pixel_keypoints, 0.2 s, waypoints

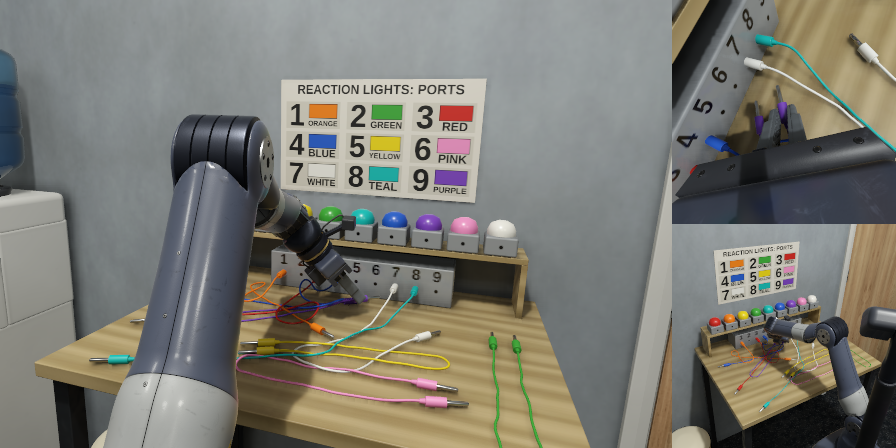R 42 144 896, 61 71 35, 31 19 -93, 13. Base. Camera 1175, 3 -98 -20

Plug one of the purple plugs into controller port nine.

R496531469528589477533594492 B500500500
